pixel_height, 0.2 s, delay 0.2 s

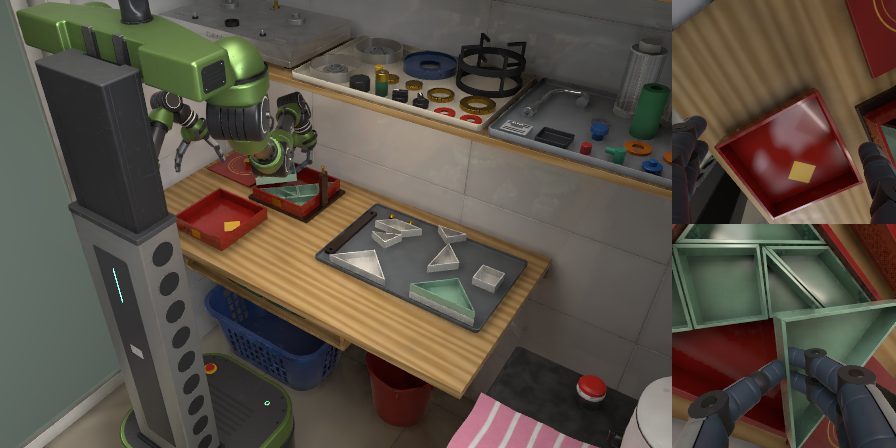R -148 1092 1824, -29 96 -7, -94 -29 -15, 0, tips 0 -6 144, 12 8 146, -12 7 147. L -447 1006 1723, 0 100 0, 94 0 33, 126, tips 0 75 145, 12 -74 147, -12 -74 147. Base. Camera 1183, 0 59 81, 100 1 0

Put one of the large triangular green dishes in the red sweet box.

R295168086501500501500t500521488i500479489m500478488 L199161176500500500500 B500500500
